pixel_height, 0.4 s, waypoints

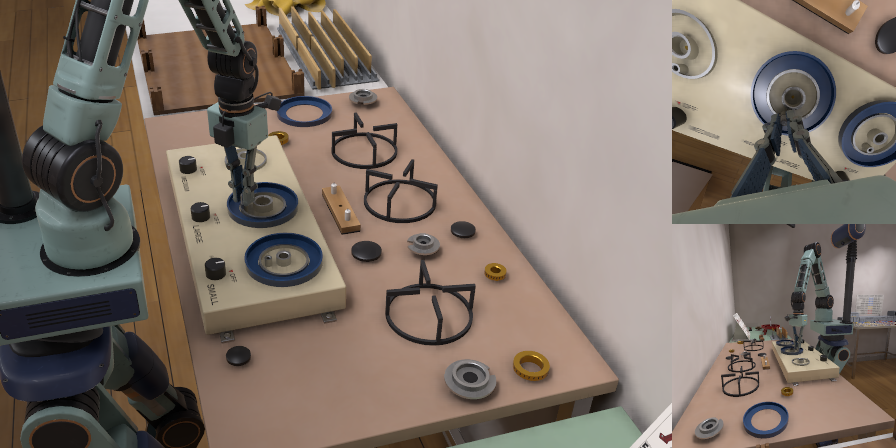R -175 865 1298, 1 100 0, 83 -1 -56, 11. Base. Camera 966, 0 59 81, 100 0 0

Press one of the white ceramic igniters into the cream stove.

R243191102500500500513 B499500500
